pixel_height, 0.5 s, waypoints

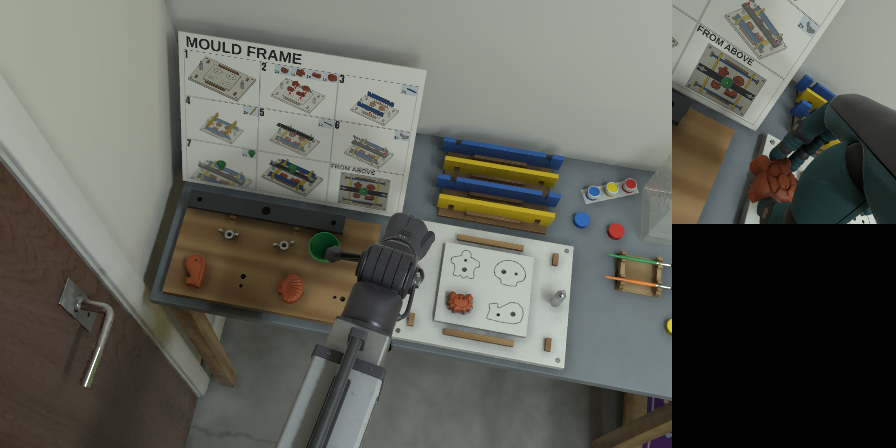R 91 1221 486, -1 100 0, 38 0 92, 31, tips 15 24 122, 24 69 123, 6 72 123, -8 28 65, -17 31 56. Base. Camera 1318, 0 92 40, 100 1 0

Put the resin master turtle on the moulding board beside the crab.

R454251079499594499485t502521493i498489498m500488496r500500499l500500500 B500500500
